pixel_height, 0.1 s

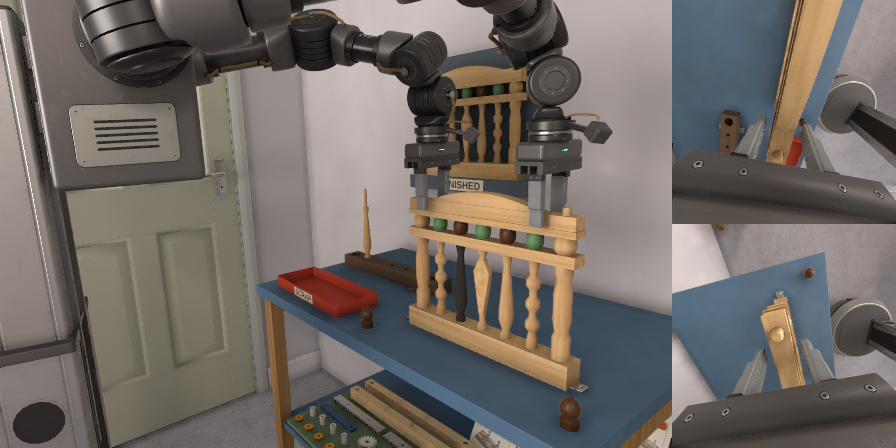R 333 156 732, 0 100 0, -82 0 -58, 48. L 190 155 932, 0 100 0, -82 0 -57, 48. Base. Camera 433, -1 20 98, 100 5 0

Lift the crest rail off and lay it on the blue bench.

R546216277500500500460 L432201277500500500460 B500500500
